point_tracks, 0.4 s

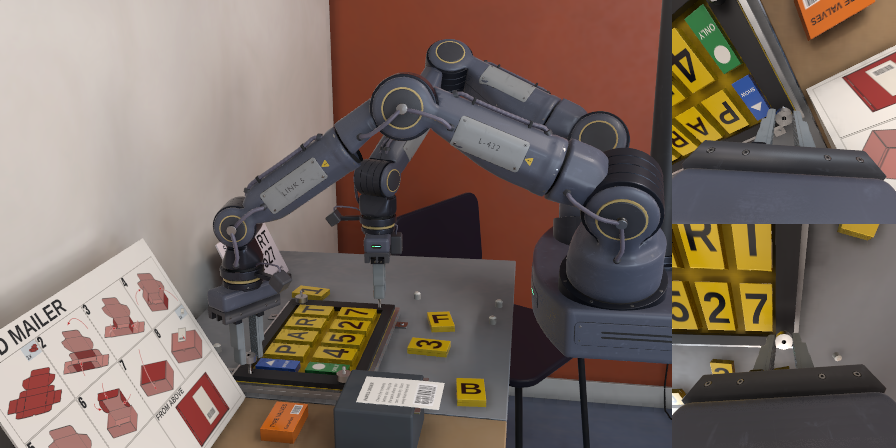R 86 128 1518, 4 96 28, 12 -28 95, 23. L -143 211 1268, 4 96 28, -72 22 -66, 24. Base. Camera 1413, -4 -96 -28
0: (377.3, 229.7, 1.485)
1: (377.9, 292.4, 1.498)
2: (379.4, 284.3, 1.539)
10: (242.3, 283.0, 1.234)
11: (236.7, 356.2, 1.253)
12: (257.9, 347.5, 1.282)
base: (0.000, 0.000, 0.000)

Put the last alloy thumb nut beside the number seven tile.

0: (377.4, 234.7, 1.487)
1: (378.4, 295.0, 1.512)
2: (379.1, 291.2, 1.531)
10: (242.7, 288.5, 1.237)
11: (242.9, 359.0, 1.264)
12: (252.6, 354.9, 1.277)
